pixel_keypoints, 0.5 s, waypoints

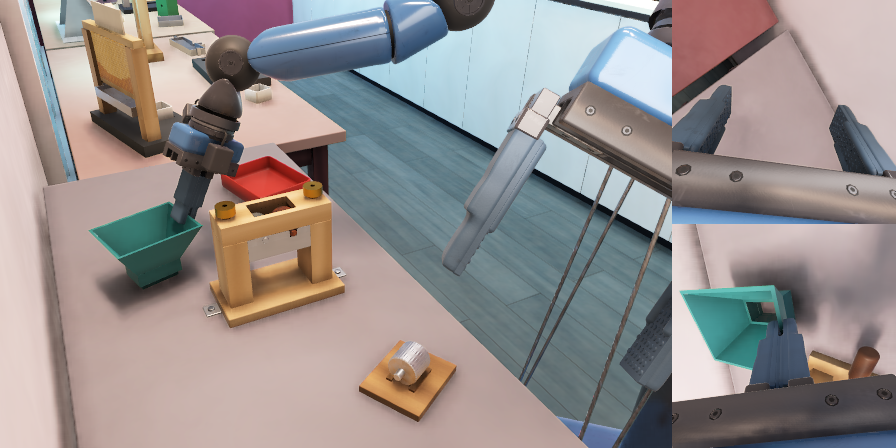R -219 -15 841, -36 92 19, 67 11 74, 2. L 108 39 290, -49 85 16, -85 -51 9, 94. Base. Camera 504, -1 -86 -51

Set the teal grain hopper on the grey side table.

R375371502334485492361491513 L856292500 B500500500
